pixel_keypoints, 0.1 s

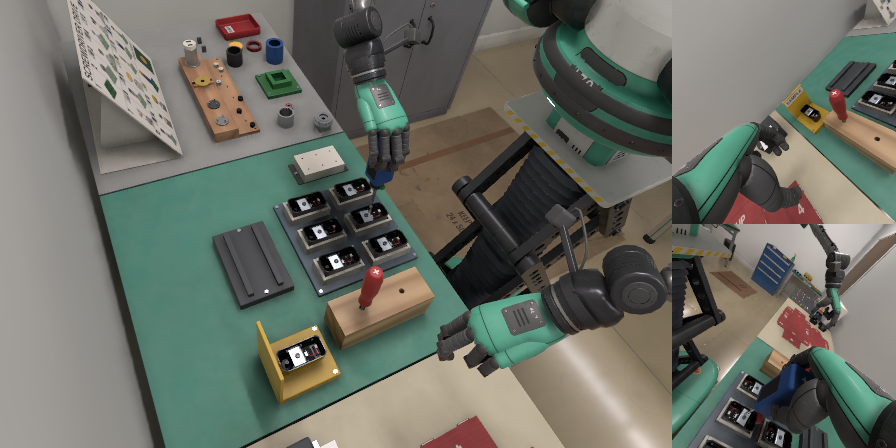R 92 -127 833, -3 67 74, 46 67 -58, 36, tips 13 21 124, 21 71 125, 4 72 125, -14 66 122, -27 67 109. L 187 165 624, -11 57 82, 97 -10 20, 54, tips 15 -12 124, 23 -81 125, 6 -81 126, -10 -40 66, -21 -40 59. Base. Camera 1584, 11 -59 -80

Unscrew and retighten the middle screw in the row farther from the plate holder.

R554310499541386494553405505t504542483i499477492m500485495r501496499l500500500 L670623500659671501608683499t500501500i500500500l500500500 B500500500
